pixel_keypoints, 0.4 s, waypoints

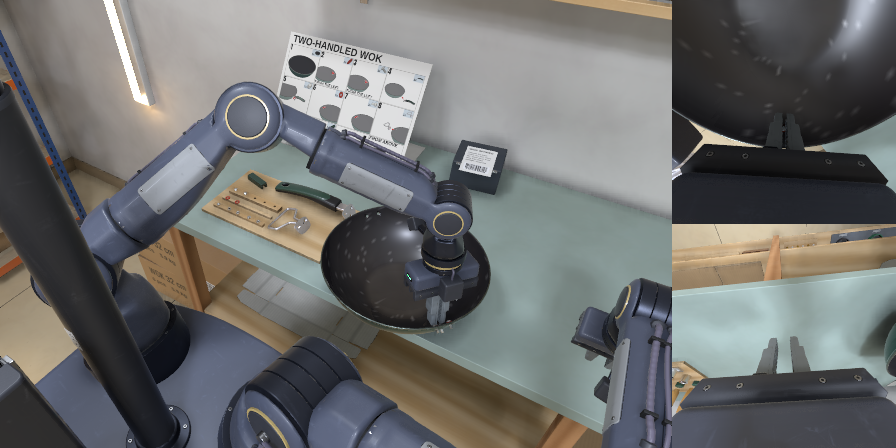R 411 206 730, 20 46 87, -85 -35 38, 17. L 175 160 822, 4 82 58, 96 -20 21, 4. Base. Camera 746, 0 -74 -67

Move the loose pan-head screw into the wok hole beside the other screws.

L605559495607634497592640495 B500500500
